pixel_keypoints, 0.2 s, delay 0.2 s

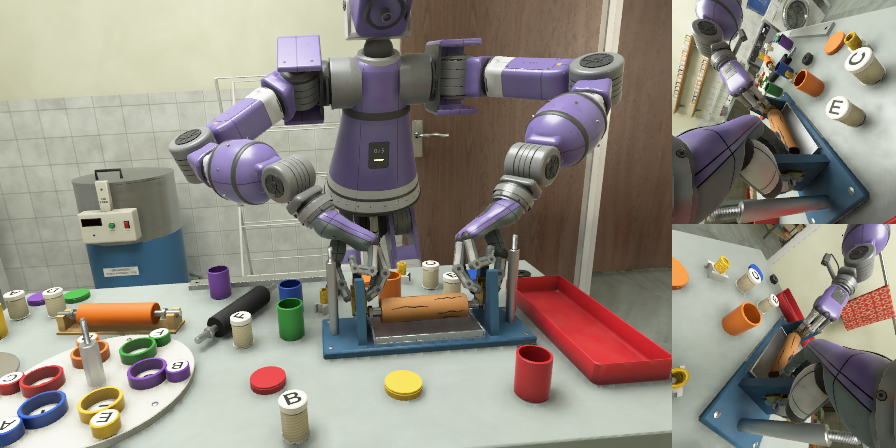R 36 113 726, 5 98 -18, 100 -5 4, 18, tips 15 31 123, 23 64 125, 6 64 125, -10 40 64. L 245 100 734, 9 98 -17, 100 -8 4, 18, tips 15 -31 124, 23 -63 125, 6 -63 125, -10 -40 63. Base. Camera 1190, -5 -96 -28

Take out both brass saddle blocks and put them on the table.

R515470489513579489527577489t505539480i497478491m499480490r500500495 L637458490654563489641565490t503470488i498517494m499516493r500500495 B500500500
